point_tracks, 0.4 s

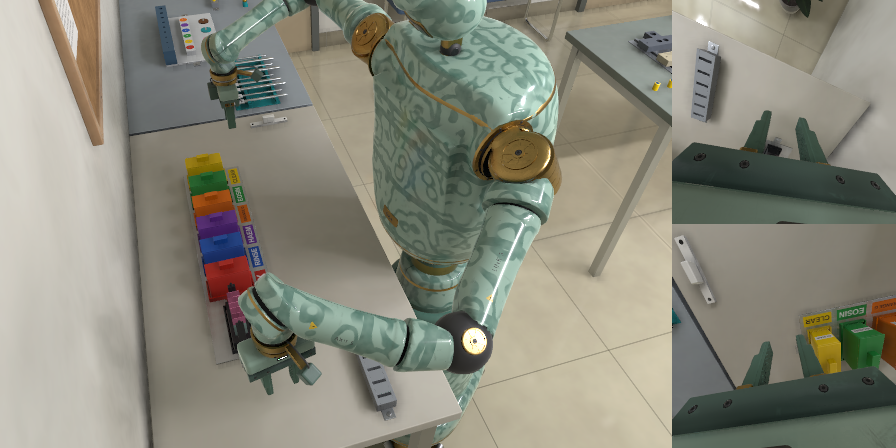R -287 -284 1547, -1 71 71, 30 68 -67, 34. L -91 261 947, 0 70 71, -89 32 -32, 35. Base. Camera 1039, 0 -70 -71
0: (223.9, 79.4, 1.462)
1: (227.7, 113.0, 1.566)
2: (231.2, 124.0, 1.529)
10: (274.7, 339.5, 0.862)
11: (264.8, 386.5, 0.938)
12: (295.5, 372.8, 0.956)
base: (0.000, 0.000, 0.000)

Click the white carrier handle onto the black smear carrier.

0: (244.9, 72.3, 1.554)
1: (247.3, 104.5, 1.657)
2: (251.0, 114.7, 1.621)
10: (274.6, 339.5, 0.862)
11: (264.7, 386.5, 0.938)
12: (295.4, 372.9, 0.956)
